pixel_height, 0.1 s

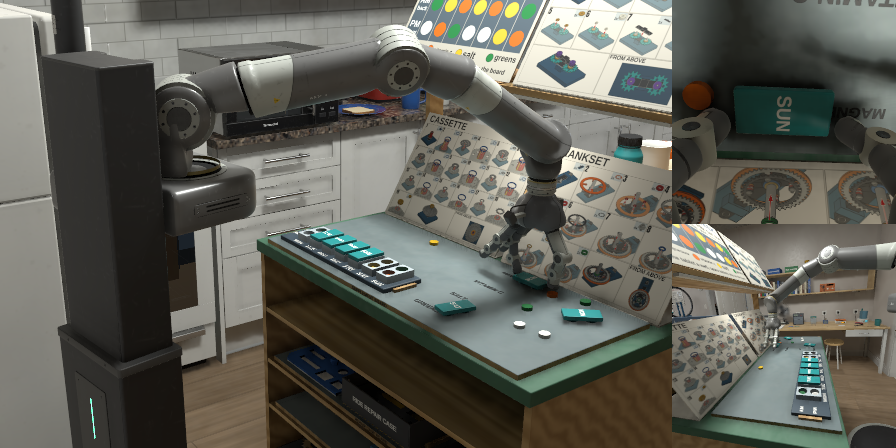R 422 660 1650, 0 100 0, -56 0 83, 79, tips 0 -53 176, 30 122 159, 0 49 178, -30 124 158. Base. Camera 702, 0 32 95, 100 0 0

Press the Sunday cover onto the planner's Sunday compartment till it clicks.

R533272036500500499491t500505499i500503497m500495497r500501499 B500500500
